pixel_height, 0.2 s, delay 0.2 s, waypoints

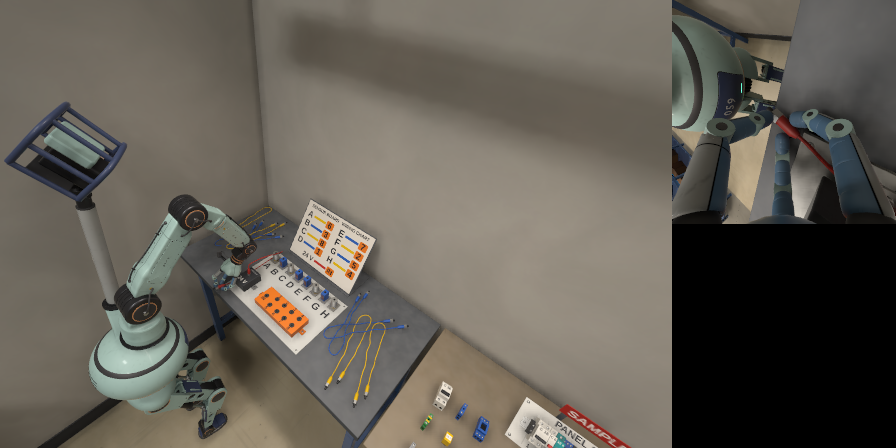R -454 1180 929, -50 82 -28, 72 58 40, 23, tips 0 -23 147, 16 7 146, -16 7 146. Base. Camera 1191, 5 64 77, 100 -7 0

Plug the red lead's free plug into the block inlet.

R220284009500500500481t500496500i488498496m513499497
